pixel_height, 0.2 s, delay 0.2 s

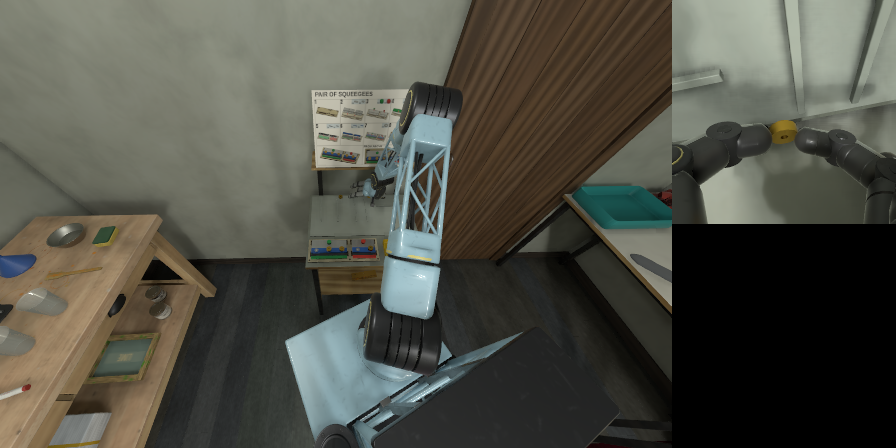R 187 887 919, -7 87 49, -97 -16 16, 18, tips 0 -22 158, 30 104 172, 0 19 160, -30 102 172. Camera 936, 0 78 63, 100 0 0

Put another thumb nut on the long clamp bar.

R364201051495485498485t500502499i500499500m500495498r500500500
